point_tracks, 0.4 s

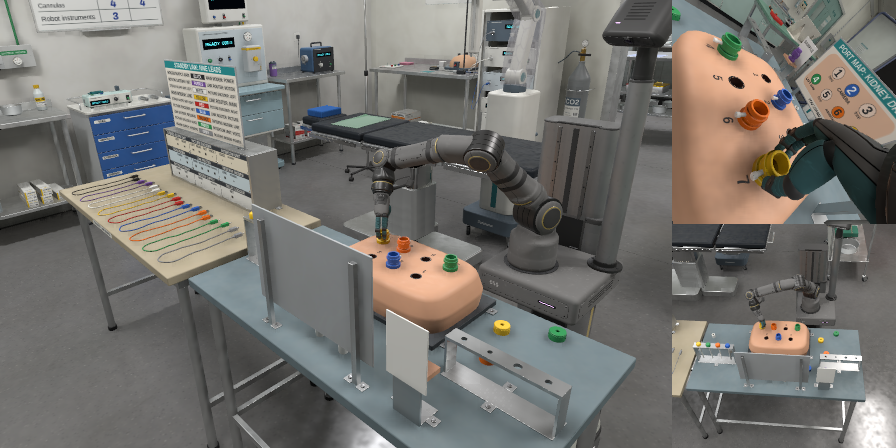R 139 26 1446, 4 92 39, -28 38 -88, 30, tips 13 16 104, 20 59 106, 5 58 105. Base. Camera 757, -4 -91 -40
0: (382.0, 193.3, 1.400)
1: (383.8, 228.4, 1.468)
2: (380.4, 235.3, 1.424)
3: (0.013, 0.016, 0.104)
4: (0.020, 0.059, 0.106)
5: (0.005, 0.058, 0.105)
base: (0.000, 0.000, 0.000)

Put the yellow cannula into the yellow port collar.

0: (382.0, 192.0, 1.398)
1: (383.9, 226.8, 1.469)
2: (380.2, 234.3, 1.420)
3: (0.013, 0.013, 0.104)
4: (0.021, 0.062, 0.106)
5: (0.005, 0.061, 0.105)
